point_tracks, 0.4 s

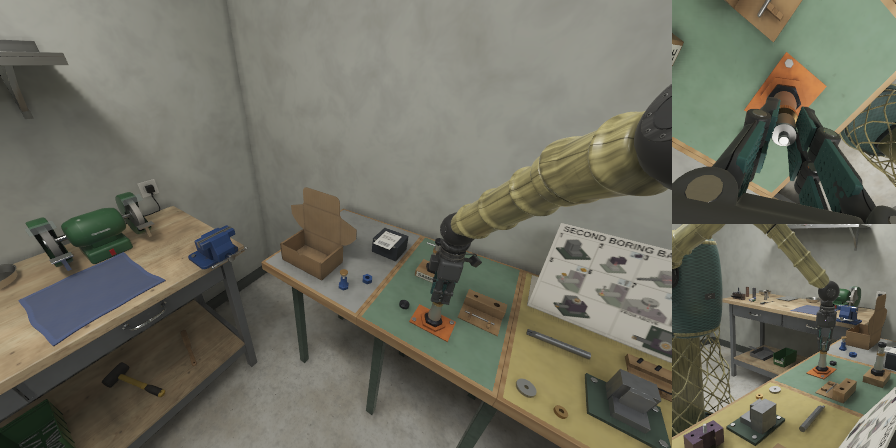R 314 210 798, 0 85 52, -26 50 -82, 21. Camera 724, 0 -85 -52
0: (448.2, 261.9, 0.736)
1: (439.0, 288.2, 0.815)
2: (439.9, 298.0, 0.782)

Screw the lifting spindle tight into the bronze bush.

0: (448.1, 262.3, 0.737)
1: (438.7, 286.9, 0.822)
2: (440.0, 300.1, 0.776)
